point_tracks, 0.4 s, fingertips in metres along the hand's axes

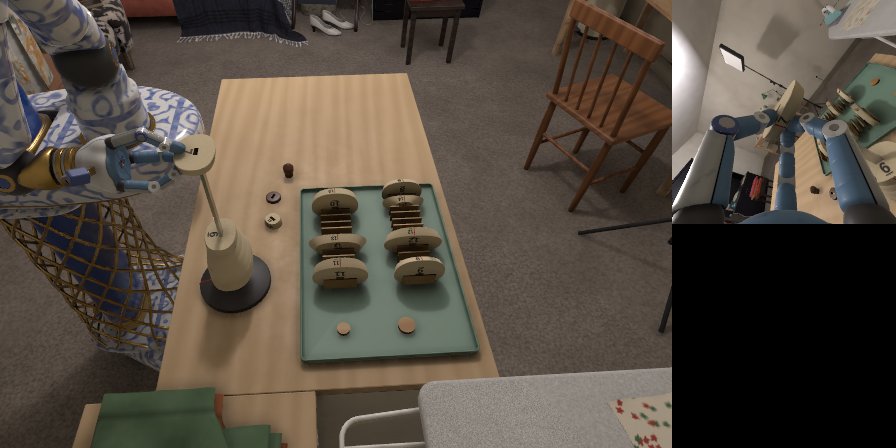R -243 -103 695, 99 -9 4, 3 65 76, 9, tips 0 -17 145, 5 9 142, -5 9 142. Base. Camera 803, 0 -66 -75
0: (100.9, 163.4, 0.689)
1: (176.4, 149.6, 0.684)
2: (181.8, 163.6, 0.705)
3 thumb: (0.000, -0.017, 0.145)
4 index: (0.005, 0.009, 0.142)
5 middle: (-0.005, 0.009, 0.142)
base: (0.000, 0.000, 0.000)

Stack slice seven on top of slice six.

0: (105.7, 172.5, 0.702)
1: (180.2, 158.9, 0.698)
2: (184.1, 168.4, 0.713)
3 thumb: (0.000, 0.005, 0.133)
4 index: (-0.012, -0.006, 0.127)
5 middle: (0.011, -0.006, 0.128)
